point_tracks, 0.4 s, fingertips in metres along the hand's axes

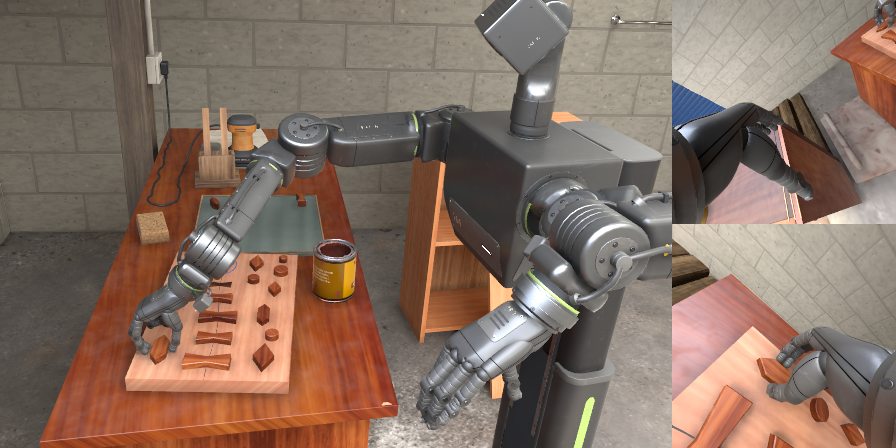R -298 205 1098, -4 90 44, -100 -2 -6, 31, tips 13 17 104, 20 60 105, 5 61 106, -8 35 47, -18 35 43. L 137 178 667, -4 90 44, 96 -8 25, 81, tips 13 10 103, 18 -89 104, 3 -90 105, -11 -90 102, -24 -88 86. Base. Camera 720, 4 -90 -44
0: (151.5, 284.2, 1.045)
1: (172.8, 345.4, 1.100)
2: (142.0, 345.1, 1.097)
3 thumb: (0.013, 0.017, 0.104)
4 index: (0.020, 0.060, 0.105)
5 middle: (0.005, 0.061, 0.106)
6 ring: (-0.008, 0.035, 0.047)
7 little: (-0.018, 0.035, 0.043)
10: (486.3, 298.2, 0.614)
11: (513.8, 390.3, 0.680)
12: (423.8, 405.1, 0.654)
13 thumb: (0.013, 0.010, 0.103)
14 index: (0.018, -0.089, 0.104)
15 middle: (0.003, -0.090, 0.105)
16 ring: (-0.011, -0.090, 0.102)
17 little: (-0.024, -0.088, 0.086)
base: (0.000, 0.000, 0.000)

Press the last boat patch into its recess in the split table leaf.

0: (153.7, 259.4, 1.051)
1: (174.6, 321.6, 1.106)
2: (143.9, 321.5, 1.102)
3 thumb: (0.013, 0.018, 0.104)
6 ring: (-0.008, 0.033, 0.052)
7 little: (-0.018, 0.033, 0.047)
10: (486.4, 298.3, 0.614)
11: (513.9, 390.4, 0.680)
12: (423.8, 405.1, 0.654)
